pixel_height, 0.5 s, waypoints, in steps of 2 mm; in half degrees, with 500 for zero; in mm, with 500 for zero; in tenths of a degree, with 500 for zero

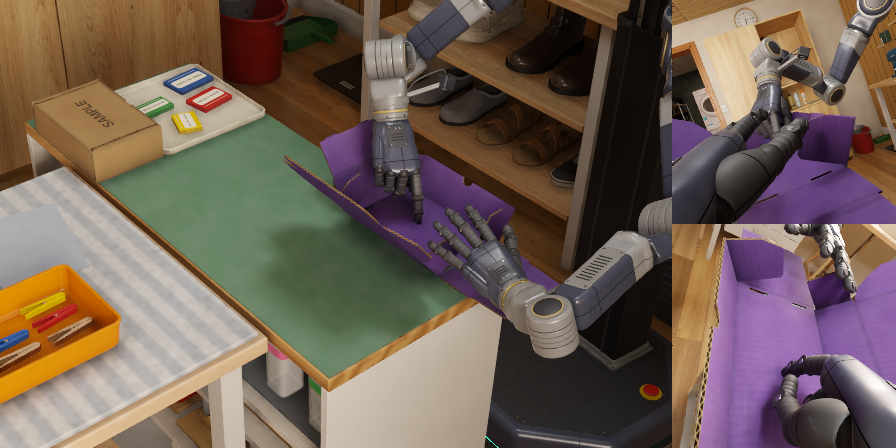R 130 1097 1570, -1 100 10, 18 10 -98, 0, tips 33 78 94, 29 110 122, 6 40 64, -10 37 58, -22 37 55. L 256 1099 1366, -7 73 68, 51 61 -61, 48, tips 69 -88 86, 35 -146 93, 5 -157 97, -23 -148 93, -50 -125 80. Base. Camera 1954, 1 59 80, 100 -1 0

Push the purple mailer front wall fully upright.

R399199422508500502500t500500500i496480504m500500500r500500500l500500500 L498263426500500500499t500500500i500500500m500500500r500501501l500502503 B500500500
